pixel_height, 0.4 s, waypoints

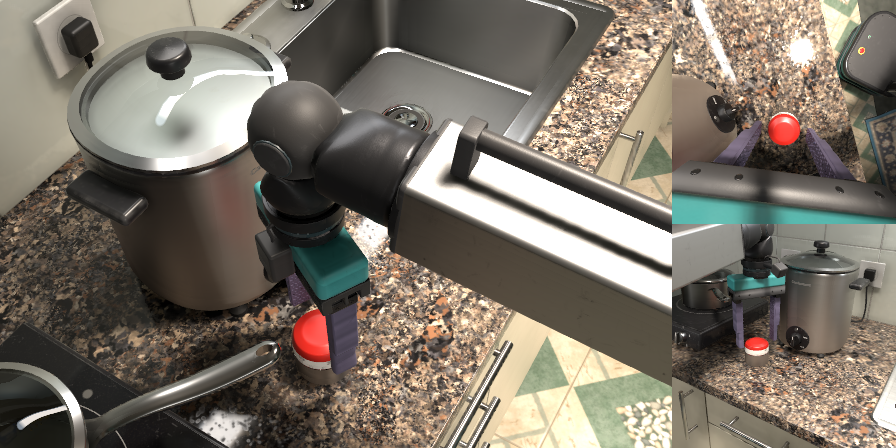R -52 659 424, 0 100 0, 48 0 -88, 82. Camera 728, -4 76 65, 100 6 0

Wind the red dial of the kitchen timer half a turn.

R321333053
